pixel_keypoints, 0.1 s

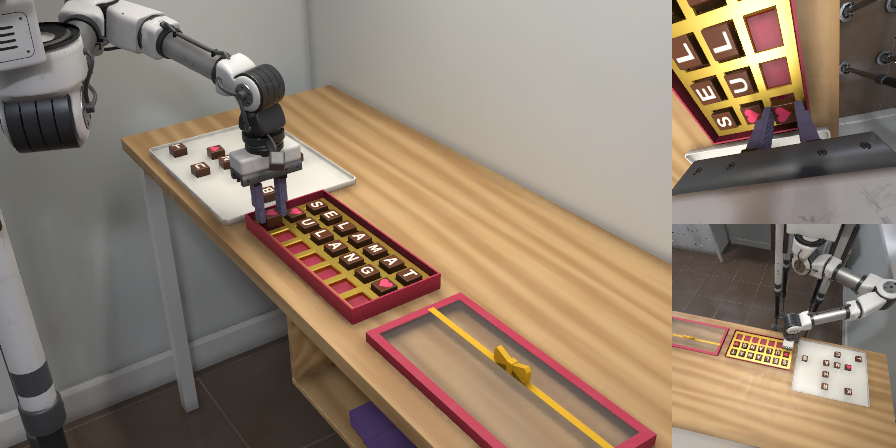R -112 -21 1392, 5 87 49, -85 29 -44, 29. Base. Camera 706, -4 -87 -50

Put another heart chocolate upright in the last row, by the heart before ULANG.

R428392503446481502424492504 B500500500
